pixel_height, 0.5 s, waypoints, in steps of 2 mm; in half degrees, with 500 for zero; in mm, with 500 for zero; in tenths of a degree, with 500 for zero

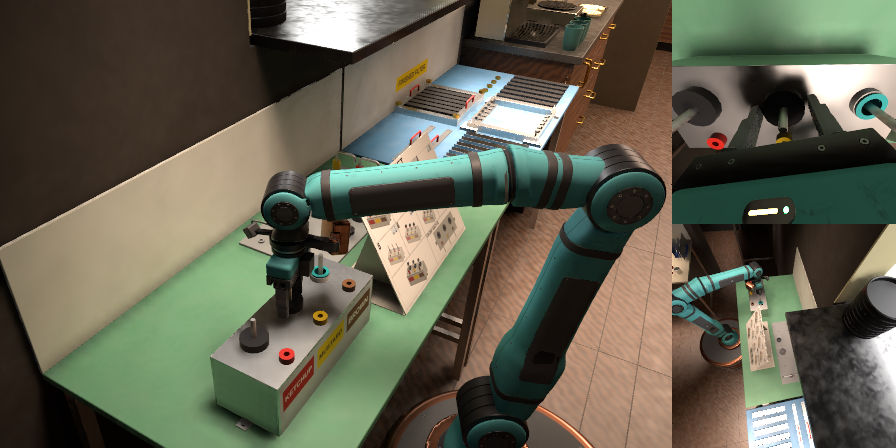R -69 719 835, 0 100 0, 29 0 96, 63. Base. Camera 1666, 2 54 84, 100 -3 0

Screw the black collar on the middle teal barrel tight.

R289299474500498500451 B500500500
